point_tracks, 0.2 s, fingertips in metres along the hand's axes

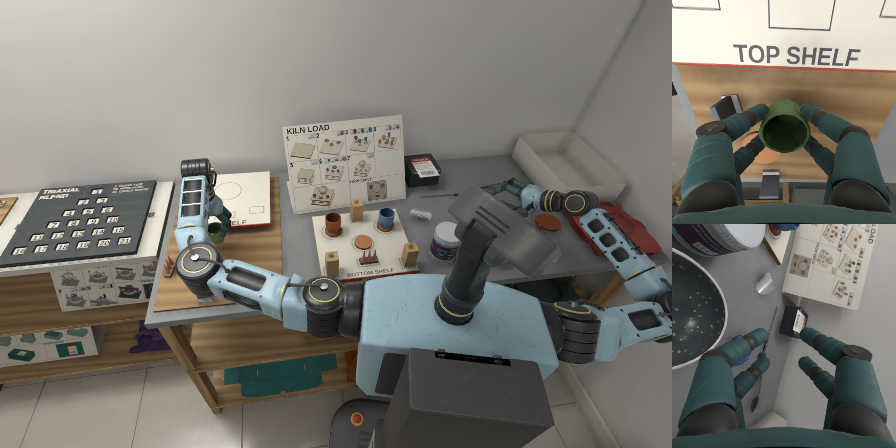R 491 -78 1114, -59 -12 80, -32 -87 -37, 32, tips 18 -24 131, 19 24 131, -19 25 131, -19 -24 131. L -370 17 1126, -2 70 71, 99 -10 12, 30, tips 19 23 130, 19 -23 130, -19 -24 131, -19 25 131. Base. Camera 918, 2 -70 -72
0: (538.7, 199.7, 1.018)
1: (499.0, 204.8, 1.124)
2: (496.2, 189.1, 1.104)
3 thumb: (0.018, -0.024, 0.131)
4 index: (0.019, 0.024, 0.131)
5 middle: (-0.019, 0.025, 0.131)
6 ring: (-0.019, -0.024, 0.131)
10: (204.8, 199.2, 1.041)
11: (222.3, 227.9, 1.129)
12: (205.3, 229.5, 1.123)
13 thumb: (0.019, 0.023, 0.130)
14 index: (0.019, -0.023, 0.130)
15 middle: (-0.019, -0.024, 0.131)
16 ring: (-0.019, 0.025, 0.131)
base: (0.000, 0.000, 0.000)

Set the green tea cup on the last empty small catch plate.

0: (538.6, 199.7, 1.018)
1: (498.9, 204.7, 1.123)
2: (496.2, 189.2, 1.104)
10: (218.6, 190.7, 1.021)
11: (232.9, 221.0, 1.108)
12: (220.7, 221.8, 1.105)
13 thumb: (0.019, 0.017, 0.129)
14 index: (0.019, -0.012, 0.127)
15 middle: (-0.019, -0.011, 0.127)
16 ring: (-0.019, 0.011, 0.127)
